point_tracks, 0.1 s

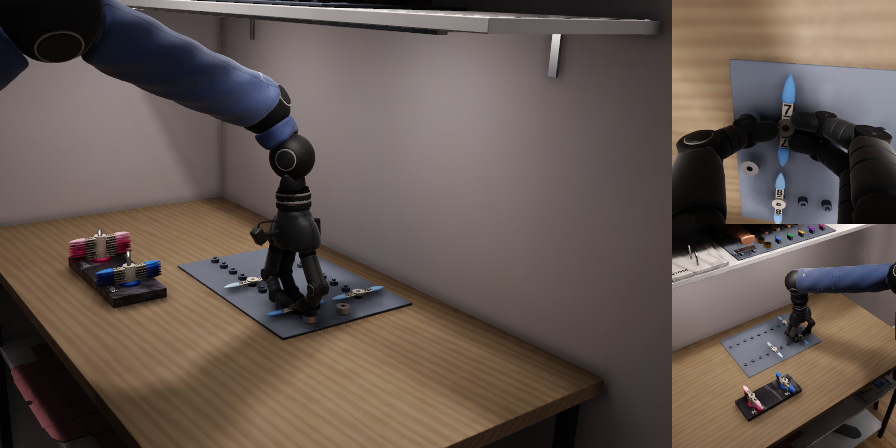R -67 146 1303, 2 98 22, -59 -16 79, 11, tips 0 -17 158, 15 16 159, -15 16 159. Base. Camera 534, 3 -96 -29
0: (294.0, 239.8, 1.277)
1: (301.3, 309.2, 1.291)
2: (291.5, 304.7, 1.315)
3: (0.000, -0.017, 0.158)
4: (0.015, 0.016, 0.159)
5: (-0.015, 0.016, 0.159)
base: (0.000, 0.000, 0.000)

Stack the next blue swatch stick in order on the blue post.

0: (294.1, 239.9, 1.277)
1: (299.6, 308.4, 1.295)
2: (293.2, 305.5, 1.311)
3: (0.000, -0.015, 0.157)
4: (0.015, 0.013, 0.159)
5: (-0.015, 0.015, 0.158)
